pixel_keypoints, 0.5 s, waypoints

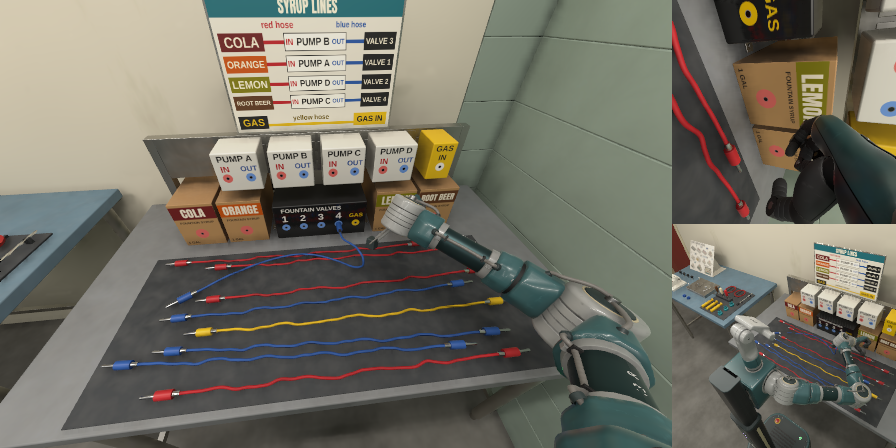R 241 4 703, 70 41 59, -22 -65 72, 17, tips 17 25 107, 17 69 108, 6 44 74, -10 40 66, -22 39 60. Base. Head -6 41. Camera 566, 0 -75 -66

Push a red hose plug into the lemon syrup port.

R558476562584513543580501543t500500500i500500500m500500499l500500500 B500500500 E500500
